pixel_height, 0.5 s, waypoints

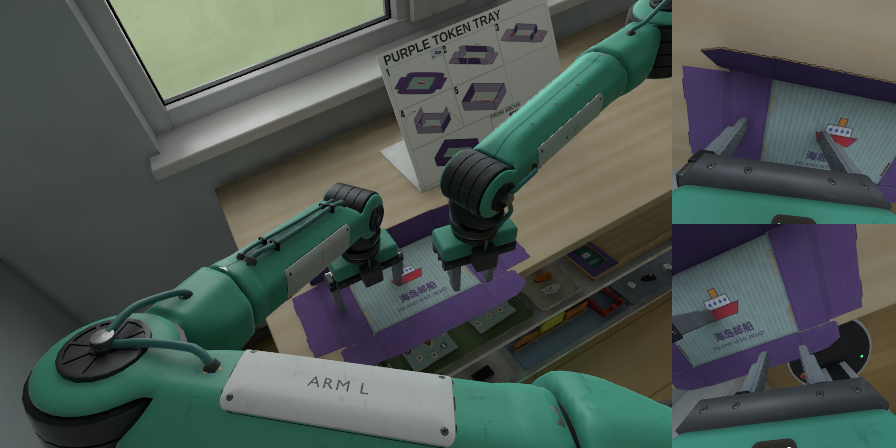R 120 580 393, 2 100 -1, 98 -1 22, 44. L -53 620 415, 0 100 0, 92 0 39, 104. Base. Camera 633, -13 72 68, 98 18 0

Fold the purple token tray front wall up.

R497326015498526497500 L368292006499498501501 B500500500
